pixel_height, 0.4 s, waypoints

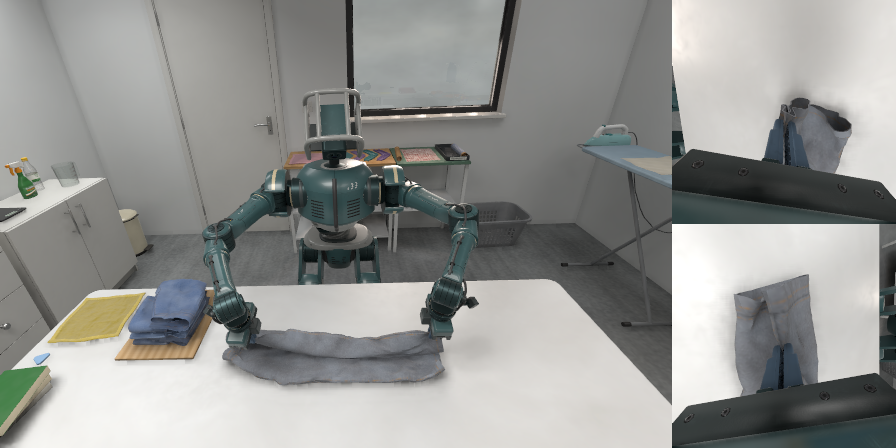R -269 718 692, 1 91 41, 9 -41 91, 3. L 245 722 695, 0 95 32, -4 32 -95, 5. Base. Camera 803, -2 46 89, 100 4 0

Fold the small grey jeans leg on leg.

R249346071498501501501 L433340073502499500500 B500500500
